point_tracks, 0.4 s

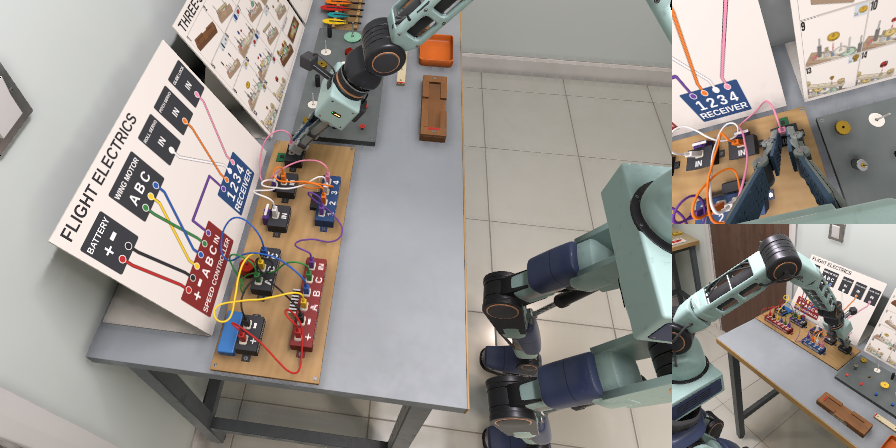R -74 -166 973, -53 41 74, 14 -82 56, 11. Base. Camera 764, -1 -57 -82
0: (329.7, 105.8, 0.884)
1: (297.3, 146.6, 0.964)
2: (300.0, 135.6, 0.981)
base: (0.000, 0.000, 0.000)

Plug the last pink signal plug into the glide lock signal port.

0: (329.5, 110.0, 0.893)
1: (298.1, 148.2, 0.976)
2: (299.9, 141.1, 0.987)
